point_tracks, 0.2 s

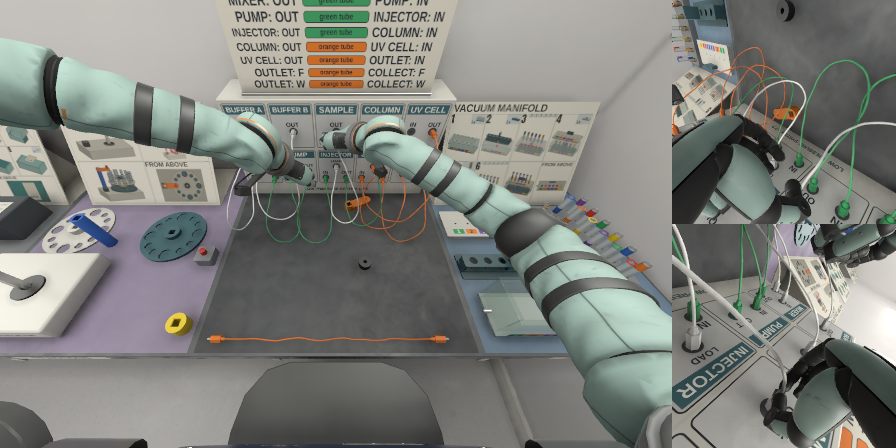R 2 -227 583, 3 -52 85, -99 8 9, 0, tips 15 31 90, 15 49 91, 5 36 63. L -101 -114 550, -30 -15 94, -91 -26 -33, 14, tips 14 -21 90, 14 -58 91, 5 -37 62. Base. Head 0 46. Camera 1392, 0 -62 -78
0: (333.8, 146.5, 0.481)
1: (339.4, 135.3, 0.583)
2: (331.8, 136.2, 0.584)
3: (0.015, 0.031, 0.090)
4: (0.015, 0.049, 0.091)
5: (0.005, 0.036, 0.063)
10: (302.0, 173.8, 0.437)
11: (287.3, 174.2, 0.544)
12: (300.5, 178.7, 0.556)
13: (0.014, -0.021, 0.090)
14: (0.014, -0.058, 0.091)
15: (0.005, -0.037, 0.062)
base: (0.000, 0.000, 0.000)
head: (0.001, 0.802)

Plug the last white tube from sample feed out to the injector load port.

0: (334.3, 145.0, 0.489)
1: (340.8, 134.3, 0.590)
2: (331.4, 135.3, 0.592)
3: (0.014, 0.026, 0.093)
4: (0.014, 0.051, 0.094)
5: (0.005, 0.036, 0.062)
10: (302.0, 173.5, 0.439)
11: (287.4, 174.0, 0.547)
12: (300.6, 178.5, 0.558)
14: (0.014, -0.057, 0.091)
15: (0.005, -0.037, 0.061)
